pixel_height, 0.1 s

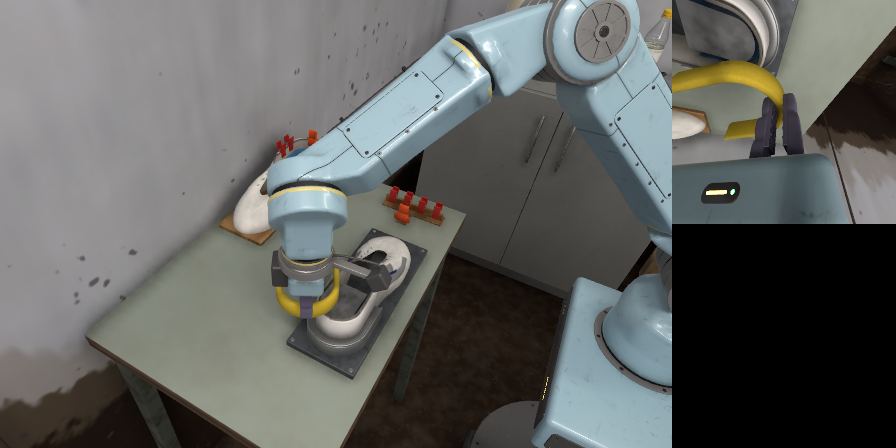R -15 509 393, 0 100 0, 1 0 -100, 8. Camera 638, 3 67 74, 100 -5 0

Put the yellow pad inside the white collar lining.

R303323126500533500497
